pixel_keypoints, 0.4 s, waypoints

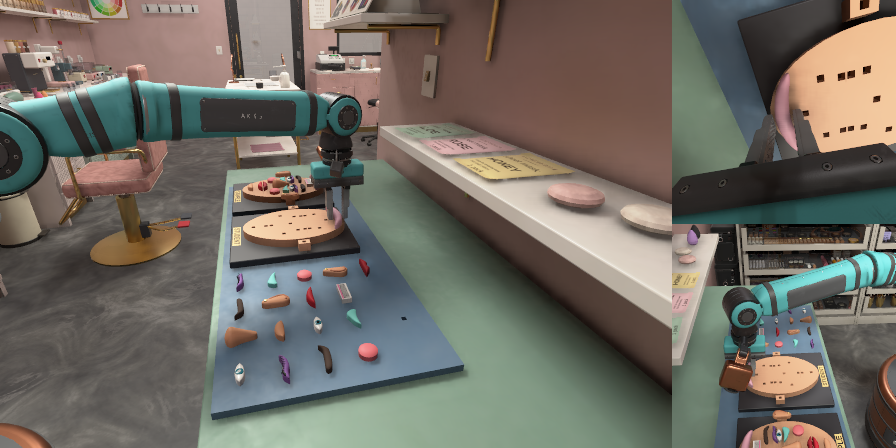R 3 -25 874, 1 90 43, -97 11 -20, 23. Camera 418, -1 -90 -43

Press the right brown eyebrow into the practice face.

R500397489
